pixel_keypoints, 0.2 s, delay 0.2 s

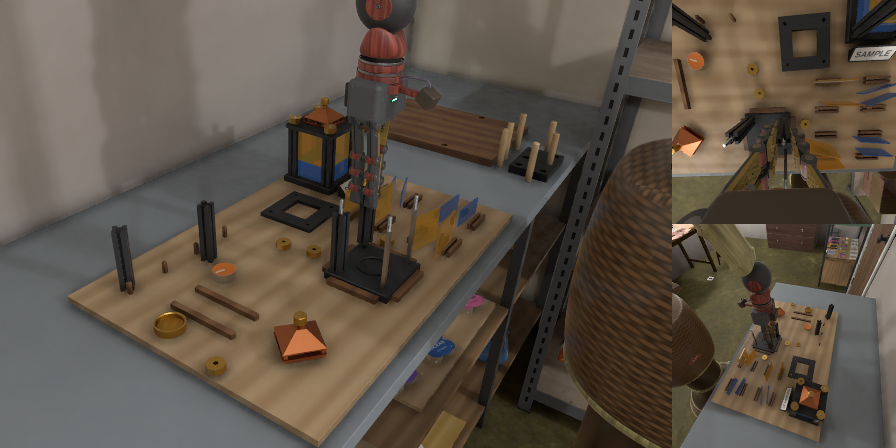R 52 -53 925, -5 87 49, 55 -39 74, 18. Camera 546, 5 -86 -50

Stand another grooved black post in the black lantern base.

R540349506528462509538453503
